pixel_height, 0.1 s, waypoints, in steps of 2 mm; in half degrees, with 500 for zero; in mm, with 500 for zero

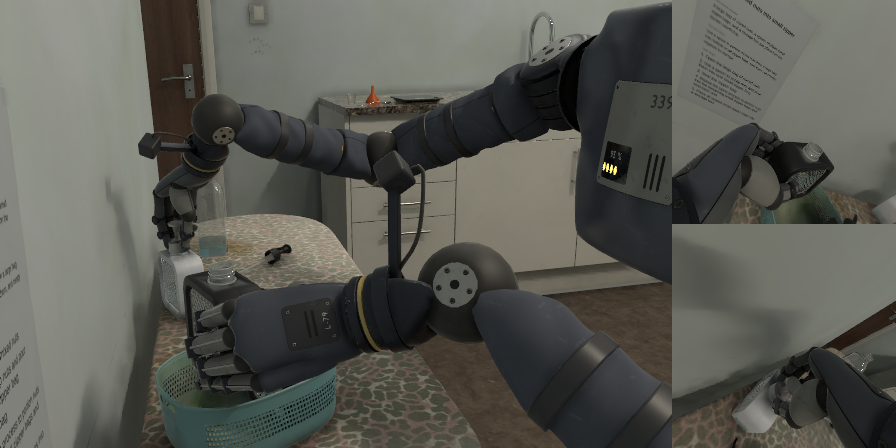R -259 286 943, -1 100 -1, -74 0 67, 20, tips 14 31 124, 22 67 125, 4 65 125, -13 61 122, -27 64 109. L -98 238 517, -50 44 75, 85 6 53, 34, tips 15 -21 124, 21 -71 126, 4 -70 125, -12 -70 121, -27 -88 110. Camera 1126, -1 27 96, 100 3 0

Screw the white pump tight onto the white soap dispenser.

R178243417500525499485t506531487i499483494m501489496r500500500l499499500 L233324444500499500486t501466488i499519495m500510497r500506499l500499500
